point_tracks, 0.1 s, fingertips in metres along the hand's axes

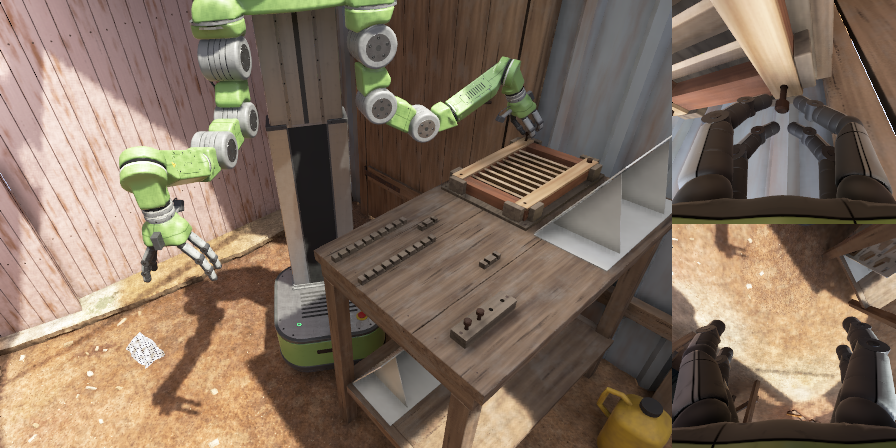R -341 104 918, 7 80 59, 100 -3 -7, 126, tips 18 -74 147, 18 74 147, -18 74 147, -18 -74 147. L 671 -324 1430, 56 59 58, -28 -52 80, 23, tips 18 17 146, 18 -21 146, -18 -12 146, -18 12 146. Base. Camera 722, -7 -80 -59
0: (164.5, 226.5, 0.848)
1: (149.6, 270.5, 0.923)
2: (213.5, 268.8, 0.914)
3 thumb: (0.018, -0.074, 0.147)
4 index: (0.018, 0.074, 0.147)
5 middle: (-0.018, 0.074, 0.147)
6 ring: (-0.018, -0.074, 0.147)
10: (518.6, 103.0, 1.361)
11: (525.2, 127.2, 1.447)
12: (533.4, 131.3, 1.413)
13 thumb: (0.018, 0.017, 0.146)
14 index: (0.018, -0.021, 0.146)
15 middle: (-0.018, -0.012, 0.146)
16 ring: (-0.018, 0.012, 0.146)
base: (0.000, 0.000, 0.000)

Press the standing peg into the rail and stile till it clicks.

0: (164.4, 226.5, 0.848)
1: (149.5, 270.6, 0.924)
2: (213.4, 268.8, 0.914)
10: (519.7, 98.7, 1.352)
11: (525.8, 123.0, 1.441)
12: (535.1, 127.7, 1.402)
13 thumb: (0.019, 0.020, 0.147)
14 index: (0.018, -0.023, 0.147)
15 middle: (-0.018, -0.021, 0.147)
16 ring: (-0.018, 0.021, 0.147)
